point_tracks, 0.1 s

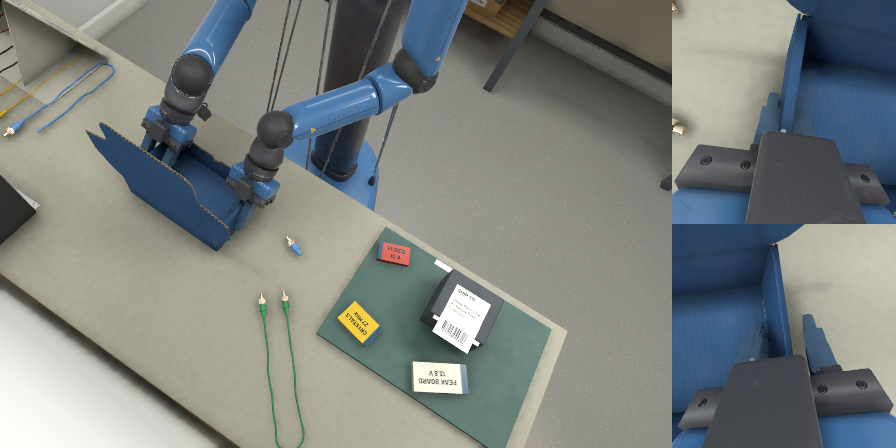R -398 -131 1010, -52 72 45, -81 -59 1, 42. L -212 -6 986, -44 78 45, -83 -55 13, 14. Base. Camera 1754, 13 -43 -89
0: (172.8, 117.5, 0.955)
1: (164.3, 171.3, 1.009)
2: (141.5, 154.5, 1.010)
10: (256.0, 173.9, 0.932)
11: (229.4, 215.9, 0.988)
12: (242.0, 224.5, 0.984)
base: (0.000, 0.000, 0.000)

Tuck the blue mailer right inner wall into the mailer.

0: (170.8, 117.0, 0.955)
1: (162.4, 170.8, 1.008)
2: (140.9, 155.1, 1.011)
10: (257.1, 175.8, 0.938)
11: (231.0, 218.1, 0.993)
12: (242.5, 225.9, 0.989)
